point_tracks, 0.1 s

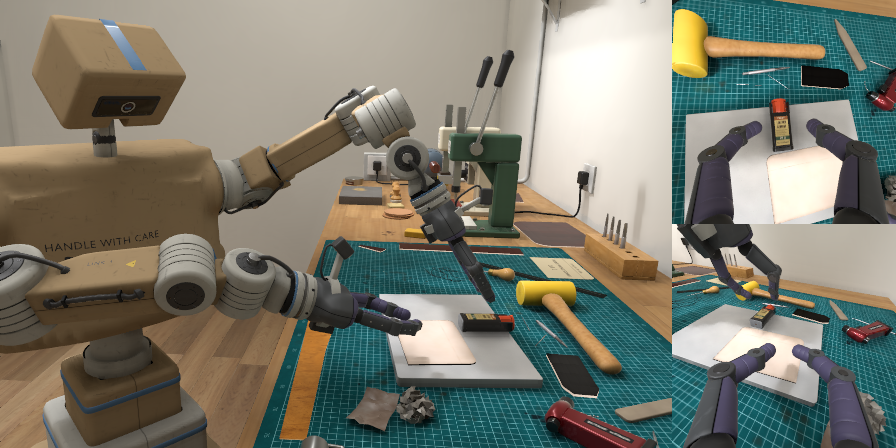R 98 132 720, 90 25 34, 29 22 -93, 18, tips 0 -18 146, 0 17 146. L 230 100 813, 51 86 2, -8 8 -99, 52, tips 0 35 146, 0 -34 147. Camera 384, 1 -97 -25
0: (326.9, 300.6, 0.679)
1: (399.7, 312.5, 0.738)
2: (411.3, 323.4, 0.703)
3: (0.000, -0.018, 0.146)
4: (0.000, 0.017, 0.146)
10: (443.3, 220.9, 0.810)
11: (486.4, 291.4, 0.778)
12: (477.2, 282.3, 0.849)
13: (0.000, 0.035, 0.146)
14: (0.000, -0.034, 0.147)

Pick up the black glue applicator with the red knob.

0: (327.2, 300.8, 0.679)
1: (400.2, 312.9, 0.738)
2: (411.4, 323.4, 0.703)
3: (0.000, -0.015, 0.146)
4: (0.000, 0.015, 0.146)
10: (443.5, 221.8, 0.811)
11: (486.6, 292.4, 0.778)
12: (477.3, 283.1, 0.850)
13: (0.000, 0.034, 0.146)
